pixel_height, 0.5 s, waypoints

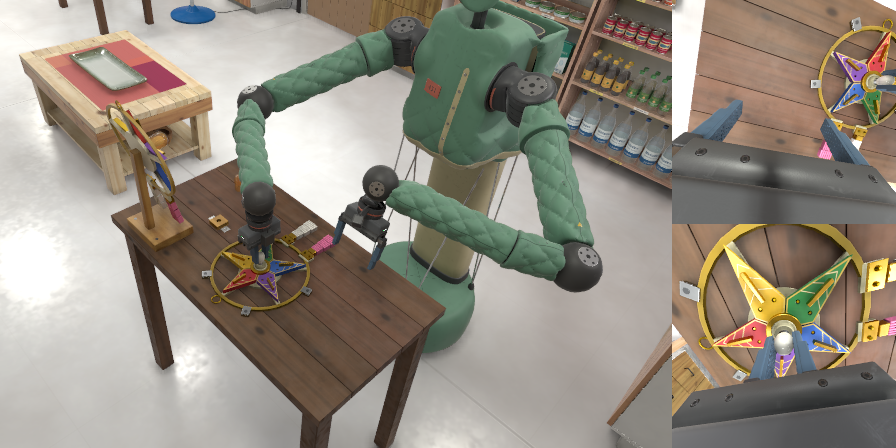R -125 1091 1071, 0 100 0, 71 0 70, 24. L 126 982 999, -22 96 -18, -75 -4 66, 110. Base. Camera 1159, 5 66 75, 100 -8 0

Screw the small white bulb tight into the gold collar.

R259255067500433500512 L353251176 B500500500
